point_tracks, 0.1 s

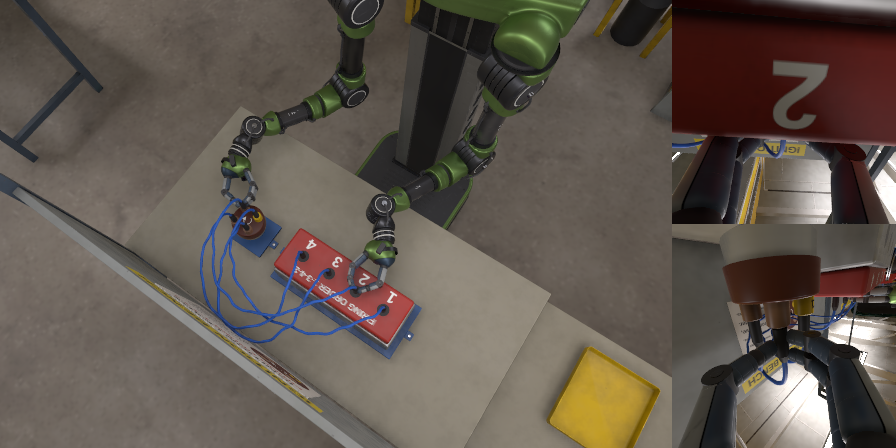R -272 -66 1434, 24 91 -33, 97 -24 2, 8, tips 0 -15 144, 12 10 146, -12 10 146. L 57 170 1331, -57 78 -26, 82 52 -25, 8, tips 0 14 144, 12 -12 146, -12 -11 147. Base. Camera 2313, -6 -32 -95
0: (234.8, 164.5, 1.474)
1: (237.0, 201.6, 1.434)
2: (246.5, 199.2, 1.434)
3: (0.000, -0.015, 0.144)
4: (0.012, 0.010, 0.146)
5: (-0.012, 0.010, 0.146)
10: (380.4, 250.5, 1.362)
11: (360.4, 288.4, 1.327)
12: (351.8, 282.8, 1.334)
13: (0.000, 0.014, 0.144)
14: (0.012, -0.012, 0.146)
15: (-0.012, -0.011, 0.147)
base: (0.000, 0.000, 0.000)

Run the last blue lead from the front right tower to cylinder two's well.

0: (236.0, 166.5, 1.485)
1: (239.7, 203.2, 1.447)
2: (246.3, 201.5, 1.447)
3: (0.000, 0.013, 0.129)
4: (0.012, -0.015, 0.132)
5: (-0.012, -0.017, 0.130)
10: (379.9, 252.0, 1.374)
11: (358.9, 288.9, 1.342)
12: (352.9, 284.9, 1.347)
13: (0.000, -0.015, 0.127)
14: (0.012, 0.012, 0.134)
15: (-0.012, 0.016, 0.132)
